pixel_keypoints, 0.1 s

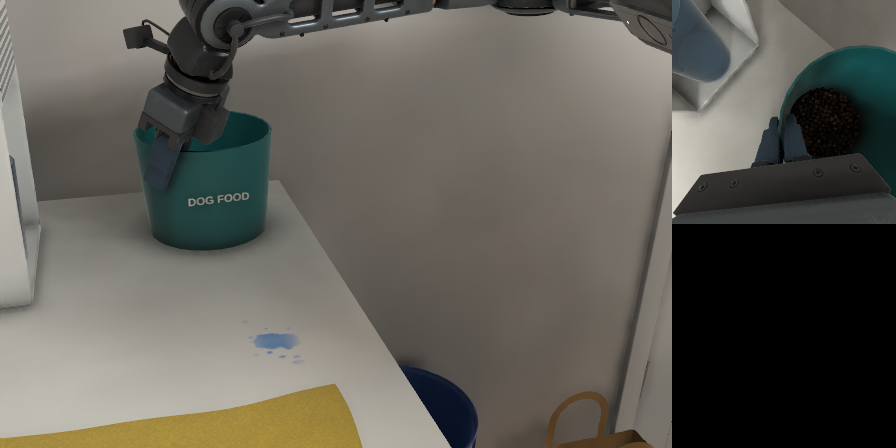R -204 -60 905, -39 72 57, 38 -44 81, 10. Camera 1219, 2 -91 -41

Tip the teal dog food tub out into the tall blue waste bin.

R356284495323414501332404492
